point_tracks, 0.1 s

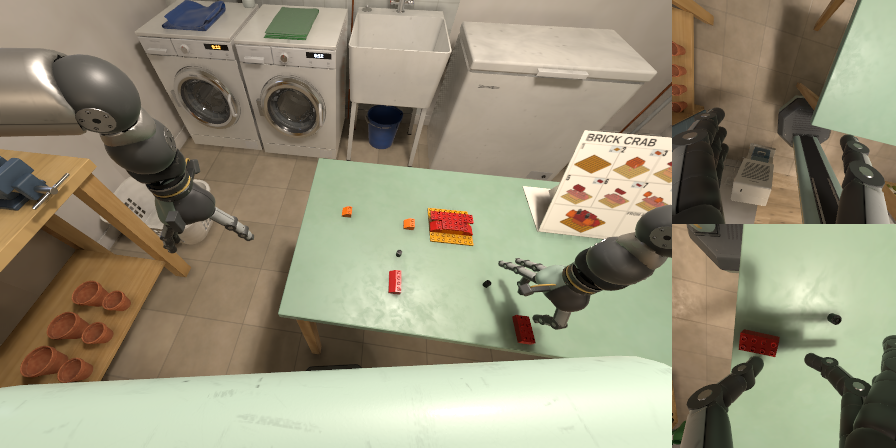R 457 187 624, 0 55 83, -17 -82 54, 46, tips 0 -33 144, 23 103 129, 0 31 146, -23 102 129. L -258 25 548, 0 56 83, 100 -4 2, 126, tips 0 76 145, 23 -74 147, 0 -74 147, -23 -74 147. Base. Camera 1528, 0 -56 -83
0: (567.2, 284.5, 0.524)
1: (538.3, 317.2, 0.606)
2: (522.3, 289.2, 0.642)
3: (0.000, -0.033, 0.144)
4: (0.023, 0.103, 0.129)
5: (0.000, 0.031, 0.146)
6: (-0.023, 0.102, 0.129)
10: (181.7, 198.1, 0.448)
11: (245.3, 234.0, 0.549)
12: (173.5, 236.7, 0.546)
13: (0.000, 0.076, 0.145)
14: (0.023, -0.074, 0.147)
15: (0.000, -0.074, 0.147)
16: (-0.023, -0.074, 0.147)
base: (0.000, 0.000, 0.000)

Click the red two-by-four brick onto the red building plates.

0: (577.3, 301.6, 0.515)
1: (543.5, 332.7, 0.597)
2: (532.9, 303.0, 0.634)
3: (0.000, -0.034, 0.144)
5: (0.000, 0.032, 0.146)
10: (181.7, 197.9, 0.449)
11: (245.3, 233.9, 0.550)
12: (173.6, 236.6, 0.547)
